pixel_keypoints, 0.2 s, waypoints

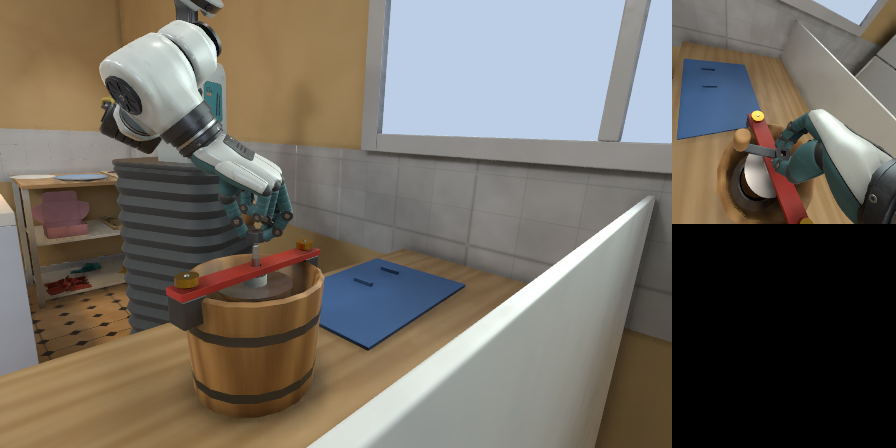R -112 7 520, -5 88 47, 99 -1 12, 15, tips 14 30 124, 23 58 125, 6 62 125, -10 43 56, -22 42 51. Base. Camera 366, 4 -97 -23

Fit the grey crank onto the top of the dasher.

R415384498412508501426509497t502523492i498490496m500490496r500499500l501500500 B500500500
